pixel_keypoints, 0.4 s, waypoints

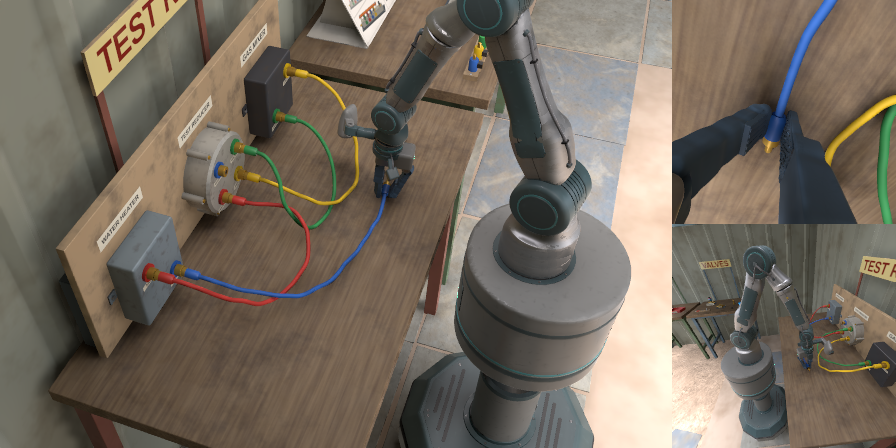R 108 -79 1786, -6 64 77, -98 -19 8, 16. Base. Camera 1259, 0 -69 -73

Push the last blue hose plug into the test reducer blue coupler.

R546383485545439486536437485 B500500500
